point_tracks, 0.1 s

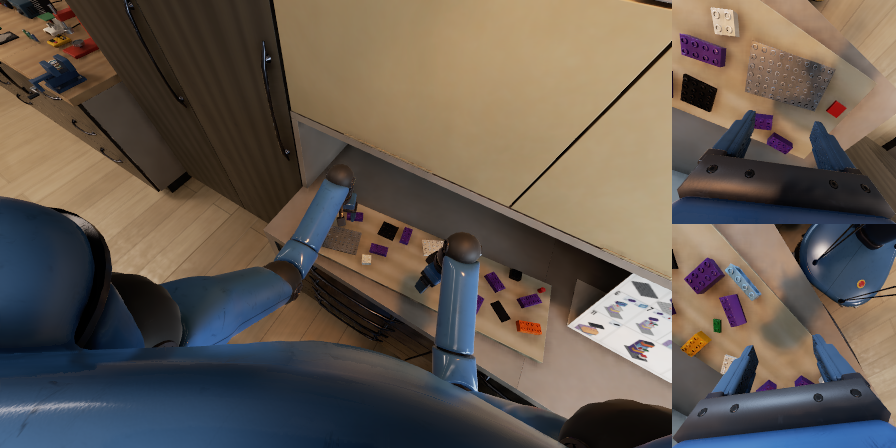R 283 169 787, 0 51 86, -87 43 -25, 77. L 15 -31 923, 1 42 91, -99 -14 8, 77. Base. Camera 1664, 0 -51 -86
0: (444.6, 264.7, 0.684)
1: (442.7, 272.0, 0.800)
2: (417.3, 287.8, 0.775)
10: (339.4, 196.4, 0.814)
11: (325.6, 212.1, 0.927)
12: (353.1, 216.1, 0.919)
base: (0.000, 0.000, 0.000)

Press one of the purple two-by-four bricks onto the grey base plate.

0: (441.9, 267.5, 0.701)
1: (440.4, 274.2, 0.817)
2: (415.5, 289.8, 0.793)
10: (339.4, 200.0, 0.831)
11: (325.8, 215.0, 0.944)
12: (352.9, 218.9, 0.936)
